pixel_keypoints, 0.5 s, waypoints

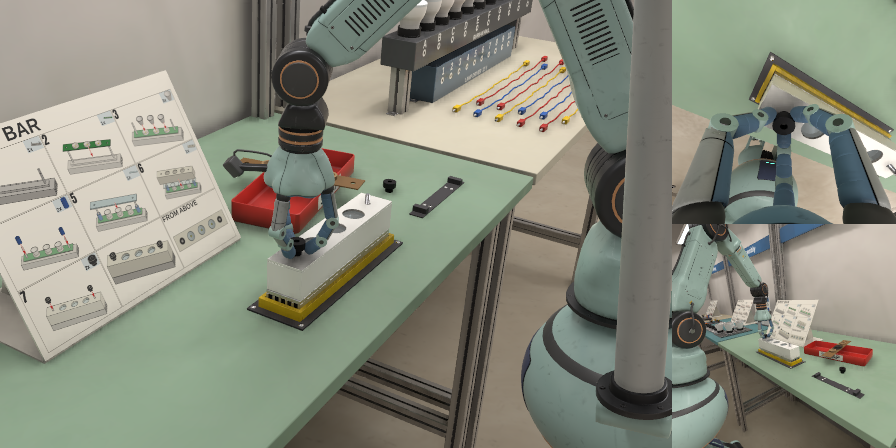R -55 29 1156, -5 89 45, 51 -36 78, 19, tips 0 -18 146, 16 8 146, -15 9 146. Base. Camera 647, 5 -89 -45

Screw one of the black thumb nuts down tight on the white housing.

R464411500452528511469528488t500511495i485492492m514491492 B500500500
